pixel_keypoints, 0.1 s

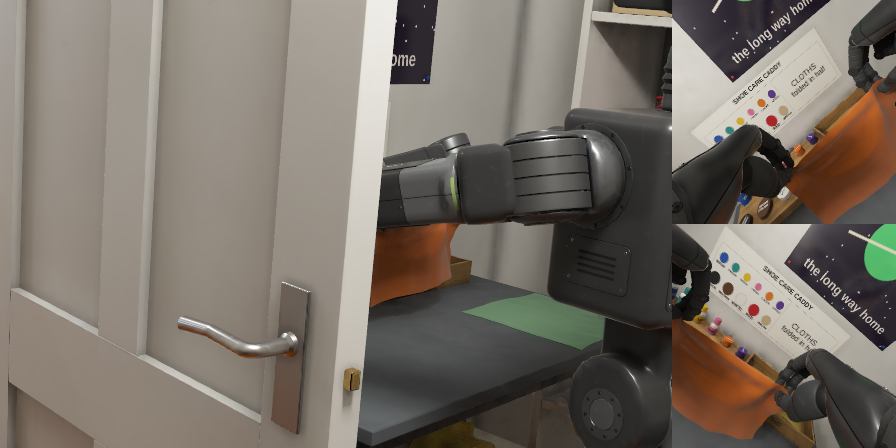R 212 -22 1942, -40 81 42, -69 -57 44, 0, tips 17 44 122, 24 60 124, 5 54 125, -10 43 56, -22 42 51. L 76 -1 1801, -32 80 51, 50 59 -63, 0, tips 15 -44 123, 23 -55 125, 5 -53 124, -10 -43 56, -22 -42 51. Base. Camera 537, 8 -98 -20

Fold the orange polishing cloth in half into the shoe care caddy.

R642401504617488504609479504t501516492i499494497m500490495r500500500l500500500 L565412504544506504538495504t503484493i498510496m500508496r499500500l501500500 B541498501
